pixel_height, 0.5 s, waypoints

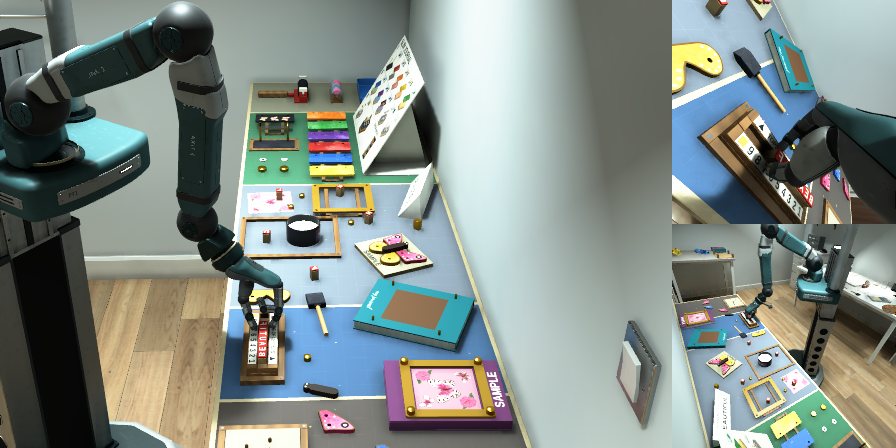R -129 970 1355, 3 96 -29, 100 -1 9, 11, tips 15 28 125, 16 65 125, 6 44 72. Base. Camera 1017, 1 48 87, 100 -1 0

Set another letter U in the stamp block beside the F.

R271285100498485499511t500492500i499508500m500500503 B500500500
